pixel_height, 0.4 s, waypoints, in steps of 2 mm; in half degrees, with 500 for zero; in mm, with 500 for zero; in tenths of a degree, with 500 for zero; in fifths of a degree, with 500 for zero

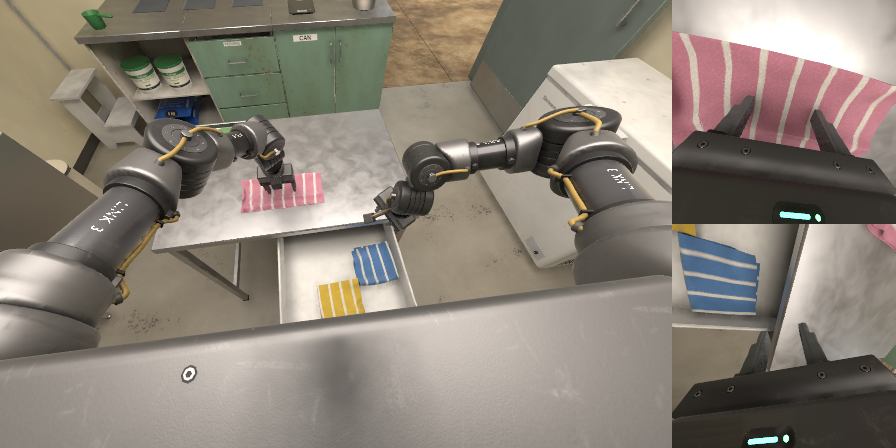R 146 616 382, -10 93 36, -58 -34 74, 41. L -197 680 536, -2 99 17, 99 0 13, 80. Base. Head -7 60. Camera 1535, 0 87 50, 100 0 0

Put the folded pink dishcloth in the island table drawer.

R383215460 L281189426500500500493 B500500500
